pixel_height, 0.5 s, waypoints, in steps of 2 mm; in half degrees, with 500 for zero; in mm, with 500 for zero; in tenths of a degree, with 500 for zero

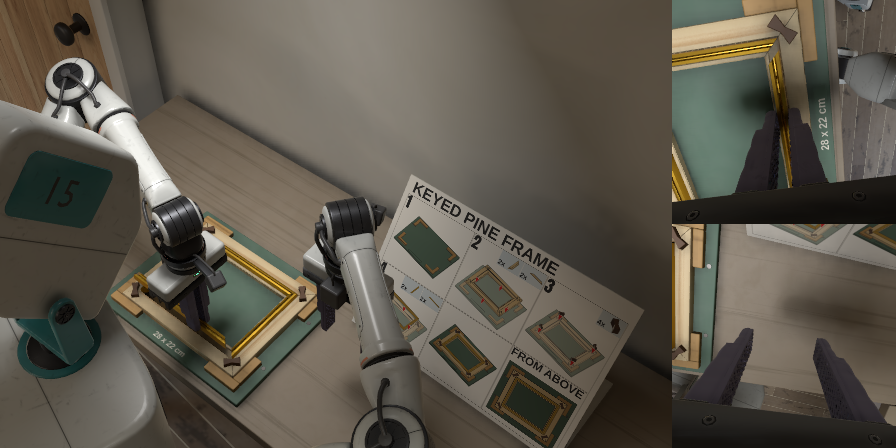R 8 1052 698, 0 100 0, 79 0 -61, 64. L -248 1152 796, -2 100 2, -63 0 -77, 11. Base. Camera 2071, -1 75 66, 100 1 0

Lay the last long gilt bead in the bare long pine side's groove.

R347332510 L201323456501500499489 B500500500
